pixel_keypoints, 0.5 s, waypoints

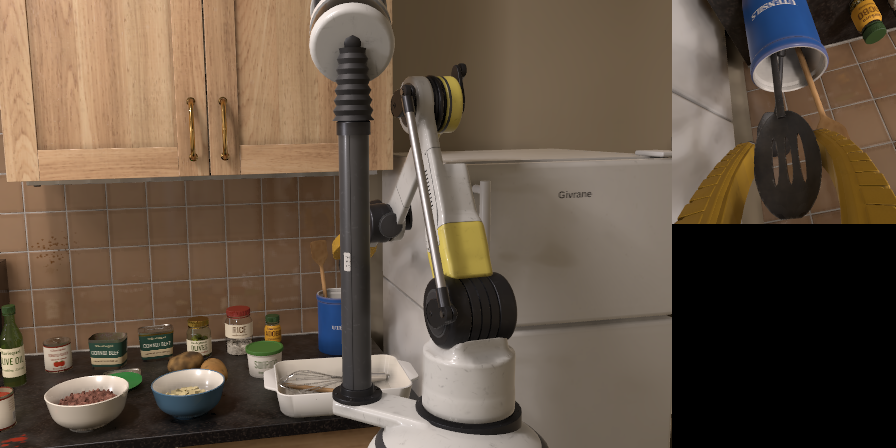R 42 81 1814, -13 38 92, -99 1 -15, 58. Camera 625, -2 -99 -15

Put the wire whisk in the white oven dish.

R525521502529544502504545503
